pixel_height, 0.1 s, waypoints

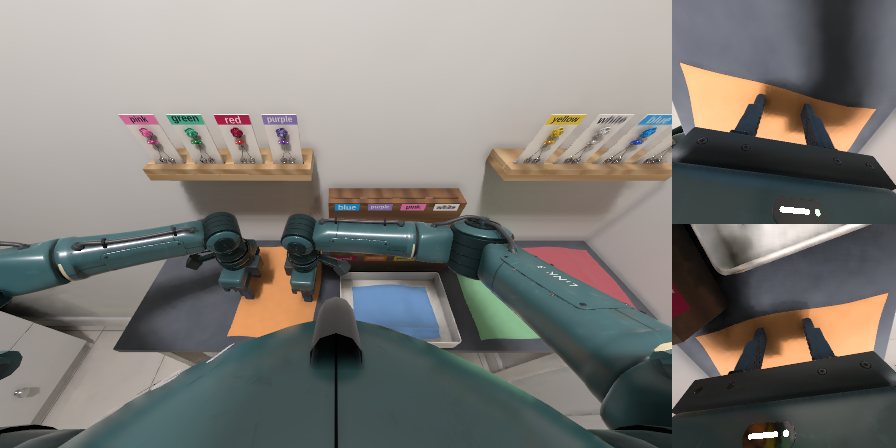R -66 530 265, 0 100 0, -7 0 -100, 50. L -214 530 272, 0 100 1, 5 -1 100, 50. Base. Head 0 48. Camera 544, 0 74 67, 100 0 0

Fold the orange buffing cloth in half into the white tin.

R309286010500500500500 L252284010500500500500 B500500500 E500499
